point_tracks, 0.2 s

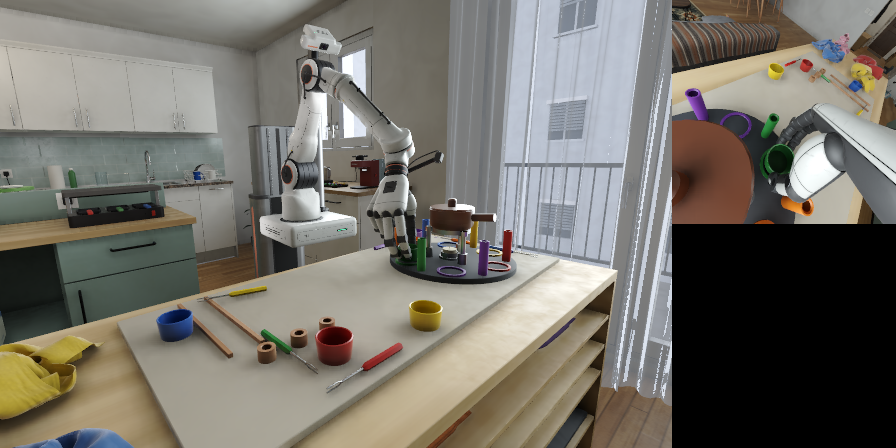R 191 61 906, 26 93 25, -50 35 -80, 49, tips 21 32 176, 34 102 178, 9 101 178, -14 61 79, -31 60 72. Base. Camera 315, -3 -98 -20
0: (396.9, 203.3, 0.876)
1: (410.5, 240.9, 0.934)
2: (402.0, 251.2, 0.879)
3: (0.021, 0.032, 0.176)
4: (0.034, 0.102, 0.178)
5: (0.009, 0.101, 0.178)
6: (-0.014, 0.061, 0.079)
7: (-0.031, 0.060, 0.072)
base: (0.000, 0.000, 0.000)

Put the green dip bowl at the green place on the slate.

0: (397.0, 205.4, 0.878)
1: (409.5, 244.0, 0.929)
2: (402.8, 252.1, 0.886)
3: (0.022, 0.042, 0.174)
4: (0.033, 0.095, 0.177)
5: (0.009, 0.096, 0.177)
6: (-0.014, 0.062, 0.079)
